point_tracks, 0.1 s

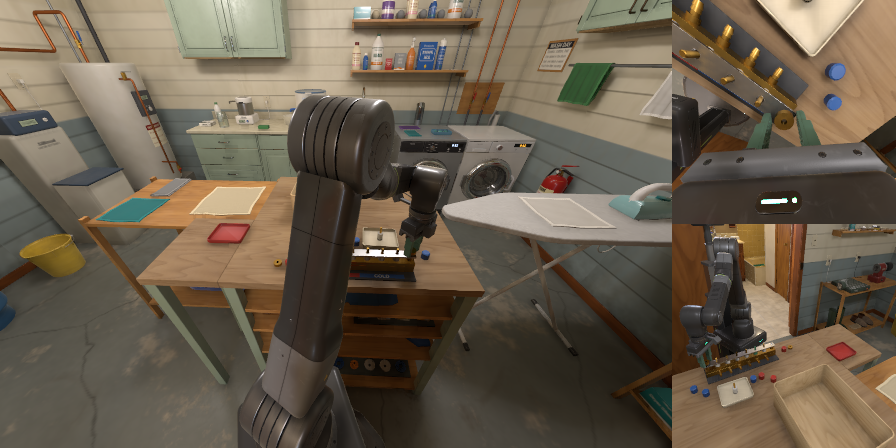R 234 79 689, 0 81 58, 76 -38 53, 35. Base. Camera 1415, 0 -81 -58
0: (419.4, 216.2, 0.620)
1: (405.6, 252.6, 0.675)
2: (416.0, 244.8, 0.704)
base: (0.000, 0.000, 0.000)

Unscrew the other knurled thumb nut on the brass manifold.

0: (419.3, 216.4, 0.620)
1: (408.6, 250.0, 0.685)
2: (413.1, 247.7, 0.694)
